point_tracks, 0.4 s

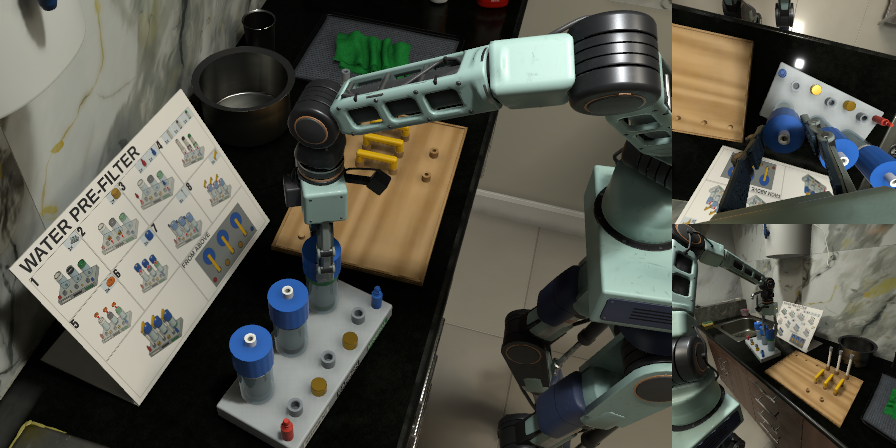R -22 45 1181, -1 66 75, 16 74 -65, 58. Base. Camera 1082, 0 -66 -75
0: (320.1, 199.1, 1.091)
1: (317.2, 233.1, 1.206)
2: (324.6, 272.2, 1.156)
base: (0.000, 0.000, 0.000)

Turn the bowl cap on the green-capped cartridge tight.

0: (320.1, 199.0, 1.091)
1: (316.3, 230.1, 1.210)
2: (325.5, 275.4, 1.152)
